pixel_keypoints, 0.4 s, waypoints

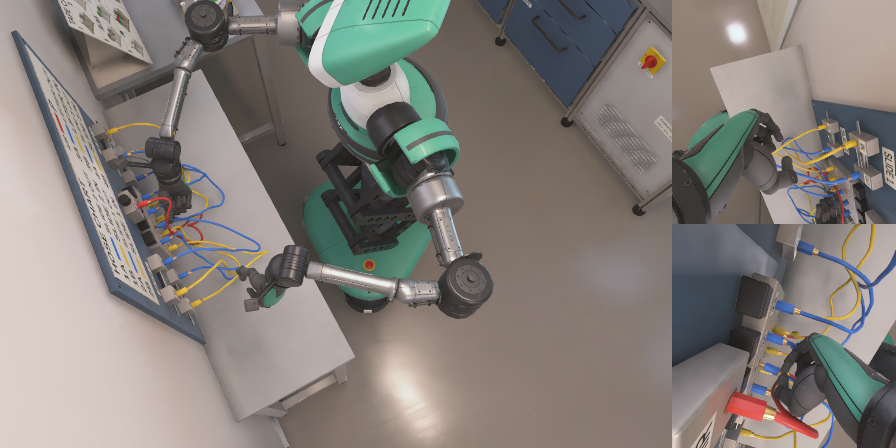R -422 2 1338, 5 98 18, -16 -17 97, 0, tips 18 37 107, 19 53 109, 7 45 63, -10 43 55, -22 42 51. L -205 129 1158, -74 -20 64, -29 -77 -57, 14, tips 18 -27 106, 17 -68 108, 6 -43 74, -10 -40 66, -21 -39 59. Base. Camera 2209, -2 -36 -93

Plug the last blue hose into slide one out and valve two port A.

R327429500332500497333497503t503523484i505478482m500500500r500500500l500500500 L443608501404576499411595502t500500500i500500500m501499499r500500500l501500500 B500500500
